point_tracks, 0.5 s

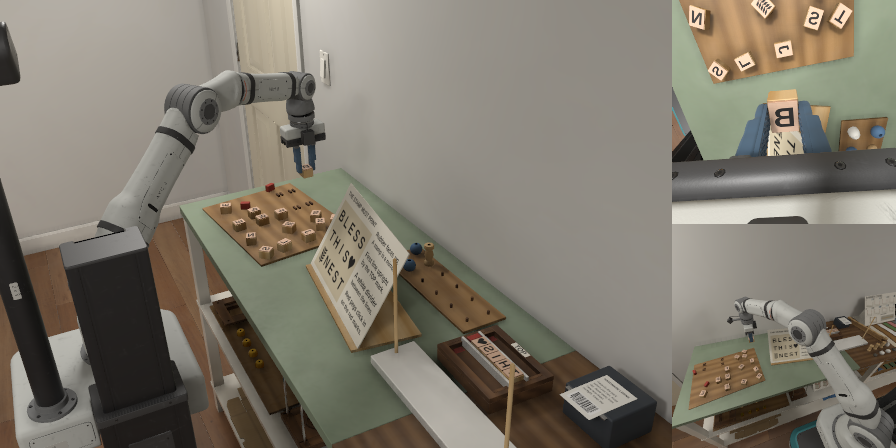R -82 -155 1894, 6 89 46, 90 -24 35, 27. Base. Camera 978, -5 -89 -46
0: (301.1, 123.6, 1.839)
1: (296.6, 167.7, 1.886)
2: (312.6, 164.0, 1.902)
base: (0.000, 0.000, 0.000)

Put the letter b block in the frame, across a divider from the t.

0: (338.7, 104.2, 1.744)
1: (337.5, 149.6, 1.798)
2: (345.2, 149.0, 1.799)
